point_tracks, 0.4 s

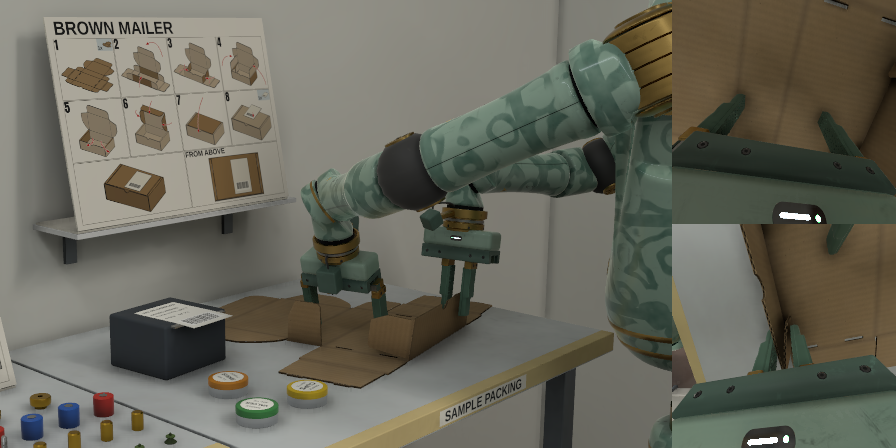R 183 127 1671, -10 99 4, -87 -11 47, 19. L 18 154 1660, 12 91 41, 88 10 -47, 103. Base. Camera 1280, 1 -98 -19
0: (462.0, 228.2, 1.666)
1: (465.9, 307.6, 1.662)
2: (442.5, 304.0, 1.681)
10: (337.4, 253.6, 1.611)
11: (382.8, 329.5, 1.631)
12: (312.0, 318.3, 1.689)
base: (0.000, 0.000, 0.000)

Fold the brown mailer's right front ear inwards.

0: (461.1, 229.3, 1.664)
1: (461.8, 308.2, 1.663)
2: (444.7, 305.6, 1.676)
10: (337.2, 257.6, 1.611)
11: (383.3, 333.3, 1.630)
12: (312.3, 322.5, 1.689)
